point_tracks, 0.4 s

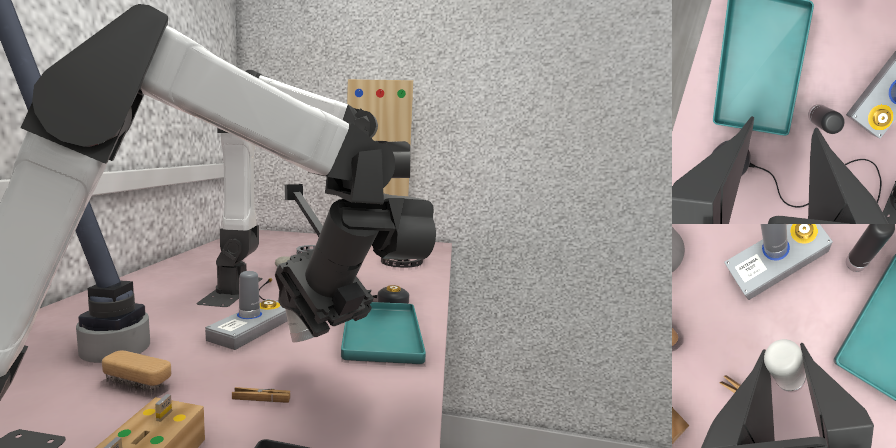R -59 99 619, -29 71 64, 80 -19 57, 31. L 44 41 811, -3 98 -18, -100 -1 9, 56. Camera 317, 2 -98 -18
0: (315.3, 234.7, 0.542)
1: (276.3, 300.2, 0.604)
2: (308.1, 289.6, 0.634)
10: (360.6, 181.4, 0.832)
11: (338.3, 245.2, 0.814)
12: (380.4, 246.0, 0.807)

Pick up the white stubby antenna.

0: (338.1, 261.1, 0.523)
1: (291.6, 304.9, 0.605)
2: (318.4, 298.3, 0.625)
10: (366.2, 179.2, 0.797)
11: (340.0, 245.1, 0.795)
12: (382.7, 248.2, 0.778)
